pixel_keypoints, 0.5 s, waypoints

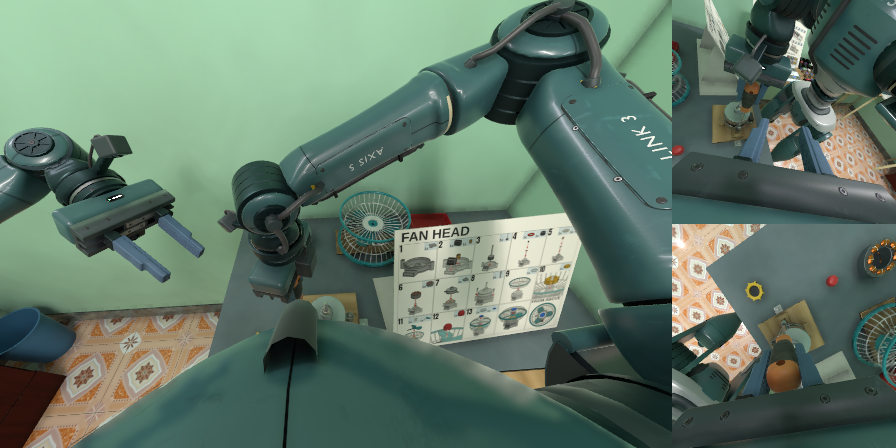R -75 111 393, -1 66 75, 21 -73 65, 31. L -218 49 311, 75 65 5, -38 50 -78, 42. Base. Head -8 48. Camera 1371, 0 -67 -74

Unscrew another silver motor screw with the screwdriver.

R441519449453592487456576437 L275467502 B500500500
